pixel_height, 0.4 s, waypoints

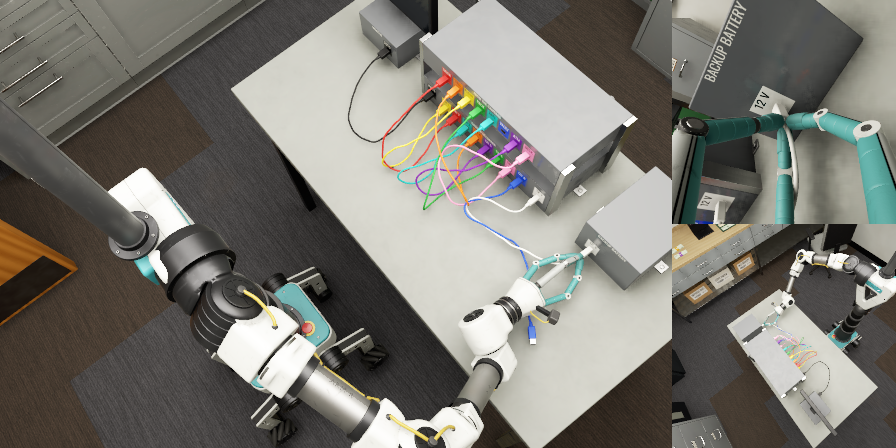R 324 1381 438, 78 25 58, -20 97 -15, 2, tips 0 -7 198, 6 6 199, -6 5 198. Base. Camera 1428, -14 92 37, 99 15 0

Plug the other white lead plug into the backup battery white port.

R583252051500500499501t500510497i485488493m514491494 B500500500
